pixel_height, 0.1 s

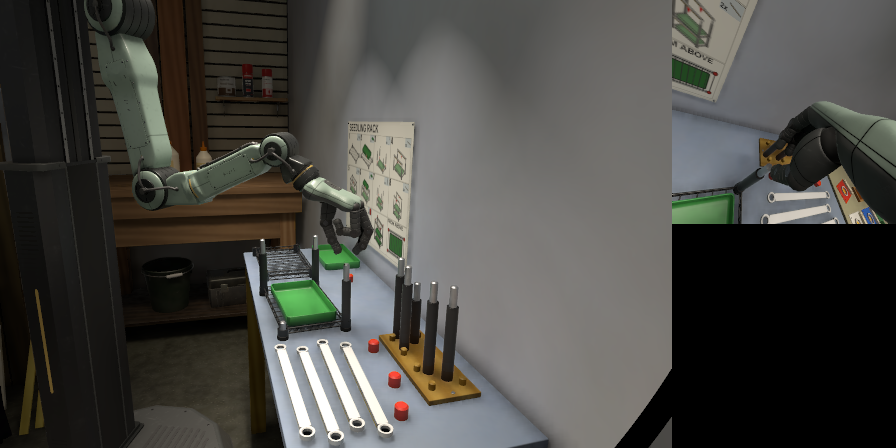R 30 271 933, 12 99 -4, 97 -13 -21, 26, tips 19 34 149, 31 79 150, 8 78 150, -13 49 80. Base. Camera 476, 0 23 97, 100 -2 0

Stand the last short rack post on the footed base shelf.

R354235232501493502499t500501500i500500500m500500500r500500500 B500500500
